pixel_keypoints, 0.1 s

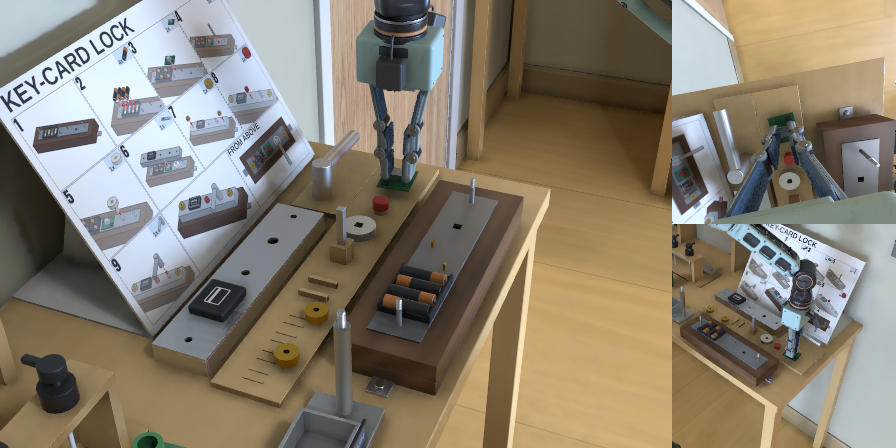R 81 -79 1213, 2 82 57, 95 17 -28, 15. Base. Camera 668, -3 -83 -56

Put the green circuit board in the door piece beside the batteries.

R565273477553399477575404478
